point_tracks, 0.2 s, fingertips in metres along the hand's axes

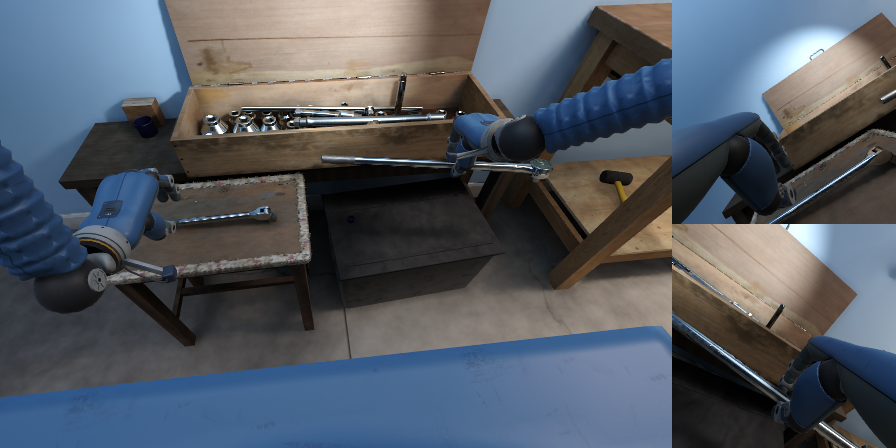R 342 -171 903, 6 42 91, 2 -91 42, 11, tips 29 52 199, 37 90 200, 7 87 201, -21 90 192. L -394 -36 751, -7 7 100, 9 99 -6, 35, tips 26 -44 198, 37 -105 200, 7 -105 199, -22 -107 194. Camera 1240, 0 -62 -78
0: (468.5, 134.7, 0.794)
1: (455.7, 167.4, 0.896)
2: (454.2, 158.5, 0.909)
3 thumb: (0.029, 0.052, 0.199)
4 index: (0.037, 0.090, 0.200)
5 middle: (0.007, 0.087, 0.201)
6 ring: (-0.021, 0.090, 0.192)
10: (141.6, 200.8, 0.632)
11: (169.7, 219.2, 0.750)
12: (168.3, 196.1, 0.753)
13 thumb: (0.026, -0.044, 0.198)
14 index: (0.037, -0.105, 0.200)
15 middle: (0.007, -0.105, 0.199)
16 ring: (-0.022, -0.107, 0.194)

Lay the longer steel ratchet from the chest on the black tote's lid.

0: (467.1, 151.9, 0.840)
1: (454.5, 180.4, 0.943)
2: (453.0, 174.9, 0.952)
3 thumb: (0.031, 0.092, 0.184)
4 index: (0.036, 0.070, 0.192)
5 middle: (0.008, 0.075, 0.194)
6 ring: (-0.021, 0.089, 0.192)
10: (141.5, 200.9, 0.632)
11: (169.7, 219.2, 0.750)
12: (168.1, 196.1, 0.753)
13 thumb: (0.026, -0.044, 0.197)
14 index: (0.037, -0.106, 0.200)
16 ring: (-0.022, -0.106, 0.194)
